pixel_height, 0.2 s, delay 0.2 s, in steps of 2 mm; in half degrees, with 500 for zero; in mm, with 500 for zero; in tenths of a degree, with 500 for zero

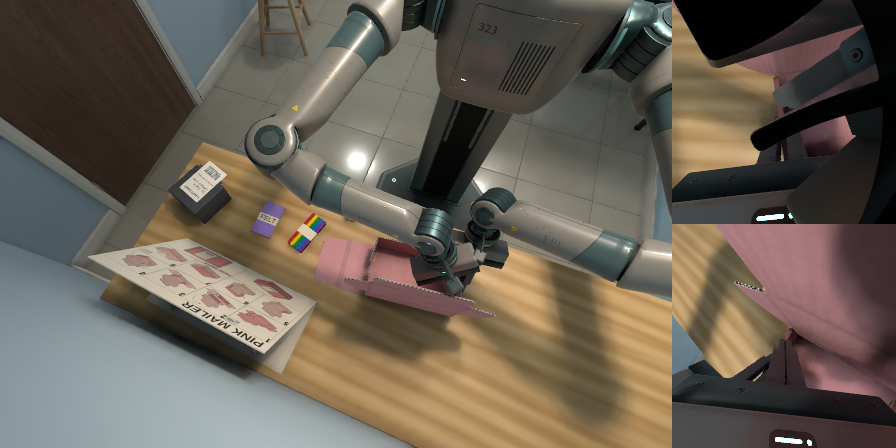R 246 832 162, 38 88 -29, -93 35 -15, 1. L 265 881 192, -10 90 -42, -96 2 26, 10. Base. Camera 1753, -4 92 39, 100 5 0

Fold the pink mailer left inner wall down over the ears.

R456295460500500501504 L456287436500500499498 B500500500
